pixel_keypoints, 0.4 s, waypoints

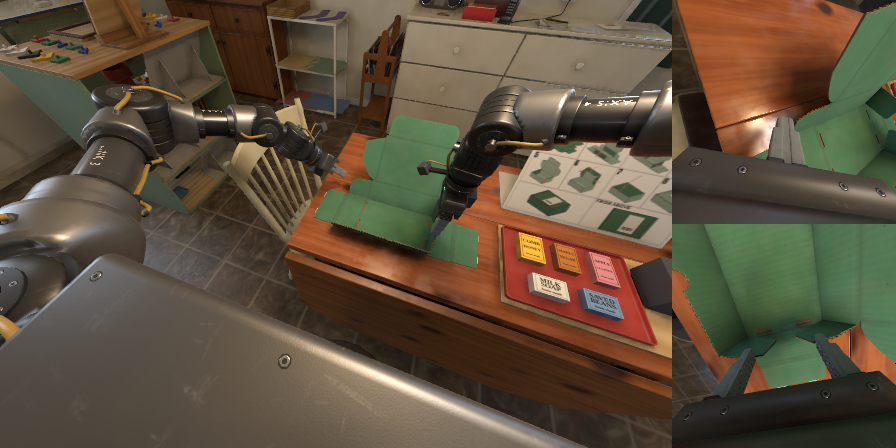R 276 -17 603, 1 57 82, 37 -77 52, 81. L 20 -169 740, 67 25 69, 56 44 -70, 0. Base. Head 20 55. Camera 1317, 0 -58 -81

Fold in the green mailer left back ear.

R616452542597502566598490503 L478398503507424503503421503 B500500500
